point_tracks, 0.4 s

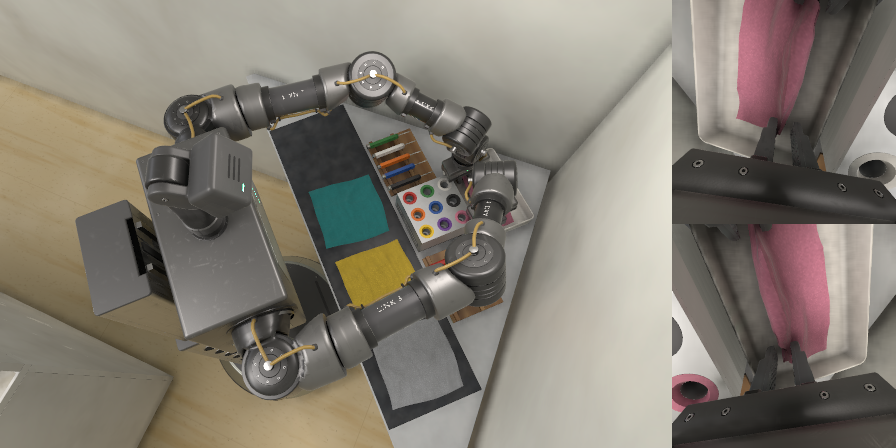R 403 -13 1184, 24 28 93, 90 -42 -11, 20. L 351 -129 1233, 22 28 93, -90 43 9, 20. Base. Camera 1969, -6 -35 -93
0: (491.3, 203.8, 1.072)
1: (480.3, 221.4, 1.186)
2: (494.5, 215.0, 1.182)
10: (464.7, 158.1, 1.121)
11: (456.0, 179.2, 1.235)
12: (469.5, 172.8, 1.231)
base: (0.000, 0.000, 0.000)

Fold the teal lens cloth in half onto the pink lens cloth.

0: (492.5, 201.5, 1.063)
1: (481.3, 219.5, 1.177)
2: (495.6, 213.1, 1.172)
10: (465.9, 155.7, 1.111)
11: (457.0, 177.1, 1.225)
12: (470.6, 170.7, 1.221)
